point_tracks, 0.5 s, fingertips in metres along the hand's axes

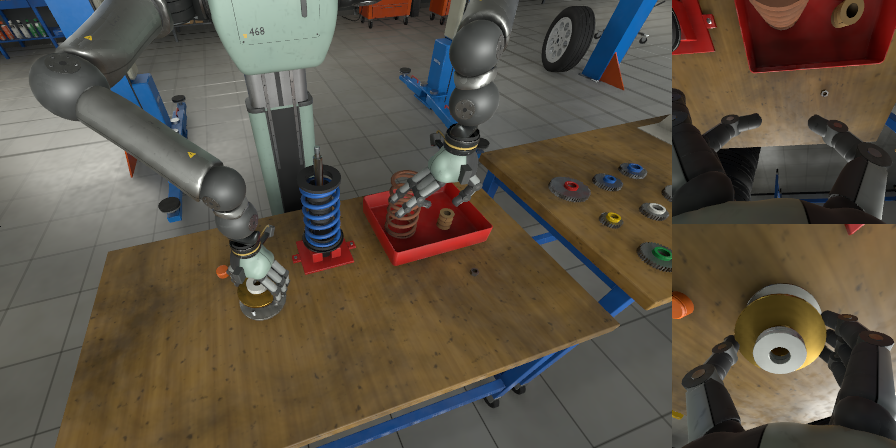R -182 152 741, 1 70 72, 96 19 -20, 97, tips 0 -62 145, 23 48 147, 0 53 147, -23 47 147. L 231 -42 681, 1 69 72, 99 -12 10, 50, tips 0 36 133, 23 -102 129, 0 -31 131, -23 -102 129. Base. Camera 686, -2 -70 -72
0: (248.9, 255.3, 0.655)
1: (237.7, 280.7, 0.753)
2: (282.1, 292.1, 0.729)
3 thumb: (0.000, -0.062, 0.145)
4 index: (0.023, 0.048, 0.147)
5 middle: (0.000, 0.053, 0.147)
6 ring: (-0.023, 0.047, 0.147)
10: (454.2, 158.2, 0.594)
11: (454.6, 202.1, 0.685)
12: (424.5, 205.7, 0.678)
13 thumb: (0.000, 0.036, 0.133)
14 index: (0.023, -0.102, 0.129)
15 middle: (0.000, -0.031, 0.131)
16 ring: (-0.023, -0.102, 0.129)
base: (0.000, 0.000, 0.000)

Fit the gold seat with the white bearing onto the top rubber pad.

0: (238.7, 209.7, 0.570)
1: (229.3, 248.0, 0.662)
2: (275.4, 253.6, 0.650)
3 thumb: (0.000, -0.038, 0.146)
4 index: (0.023, 0.034, 0.146)
5 middle: (0.000, 0.037, 0.147)
6 ring: (-0.023, 0.037, 0.146)
10: (495.9, 204.2, 0.653)
11: (482.4, 232.6, 0.758)
12: (472.8, 250.1, 0.720)
13 thumb: (0.000, 0.034, 0.130)
14 index: (0.023, -0.103, 0.129)
15 middle: (0.000, -0.031, 0.130)
16 ring: (-0.023, -0.103, 0.129)
